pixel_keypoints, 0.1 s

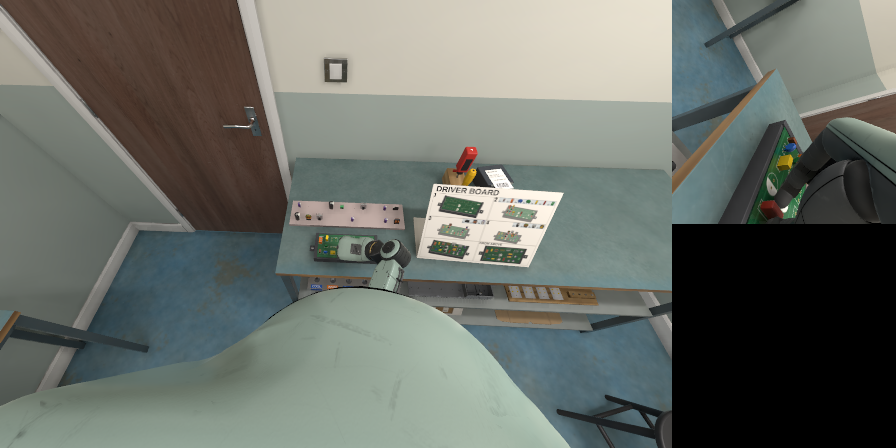R 52 101 988, 2 4 100, -99 -12 3, 4, tips 19 40 148, 21 72 150, 8 54 79, -14 51 70. Base. Camera 936, 0 -54 -84

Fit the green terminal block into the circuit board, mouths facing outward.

R514538490516535491510534491t500500500i499499500m500498505r500498505 B500500500
